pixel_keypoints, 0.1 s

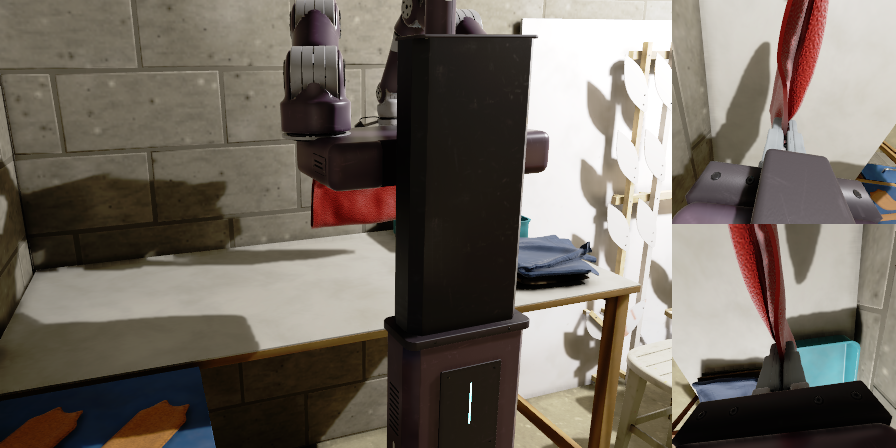R 155 -154 1633, 2 96 27, -34 -24 91, 8. L -33 -126 1563, 3 97 26, 33 24 -91, 8. Base. Camera 1342, -2 -96 -27

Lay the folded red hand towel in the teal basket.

R552358501554421503551419498 L486367501489433503487430498 B514443500
